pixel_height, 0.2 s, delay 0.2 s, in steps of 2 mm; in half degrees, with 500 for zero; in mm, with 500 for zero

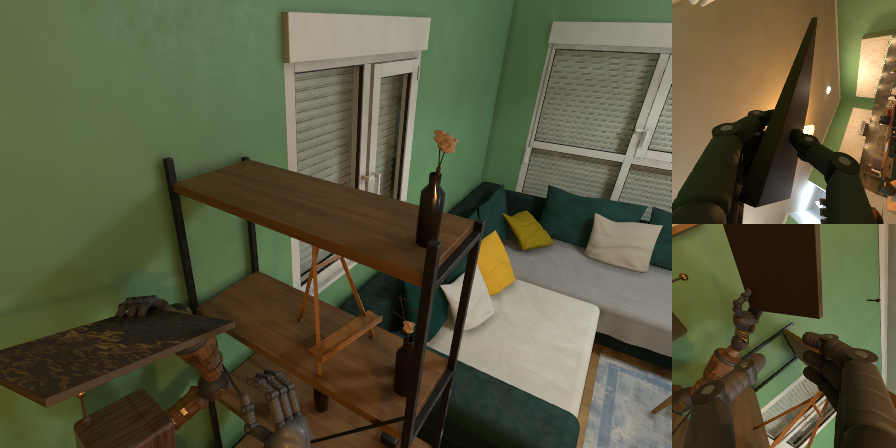R -147 630 544, -64 -38 67, 55 -83 6, 42, tips 0 -31 145, 23 29 147, 0 29 146, -23 30 147. L -425 574 678, -3 -62 -78, 10 78 -62, 7, tips 0 13 144, 23 -11 147, 0 -11 146, -23 -11 146. Camera 2211, 1 45 89, 100 -1 0

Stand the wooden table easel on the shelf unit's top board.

R267355793484529514499t500500500i500500500m500500500r500500500 L144327780476496487493t500474486i500517492m500516492r500515493
